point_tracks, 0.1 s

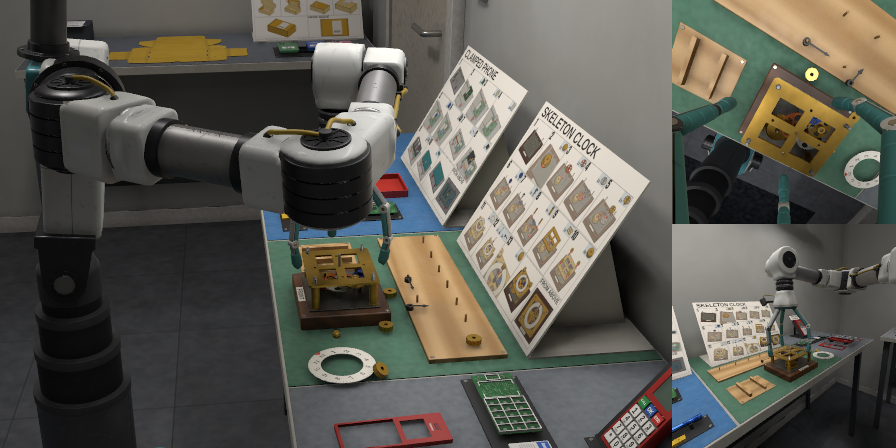R 2 41 1455, 0 93 38, 12 38 -92, 138, tips 0 -75 199, 66 38 199, -66 38 199. Camera 683, -1 -92 -38
0: (336.7, 177.6, 1.409)
1: (330.8, 229.6, 1.527)
2: (343.0, 269.5, 1.382)
3: (0.000, -0.075, 0.199)
4: (0.066, 0.038, 0.199)
5: (-0.066, 0.038, 0.199)

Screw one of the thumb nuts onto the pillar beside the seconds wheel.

0: (336.6, 172.9, 1.406)
1: (330.7, 225.4, 1.524)
2: (342.7, 264.8, 1.379)
4: (0.065, 0.038, 0.199)
5: (-0.066, 0.038, 0.200)
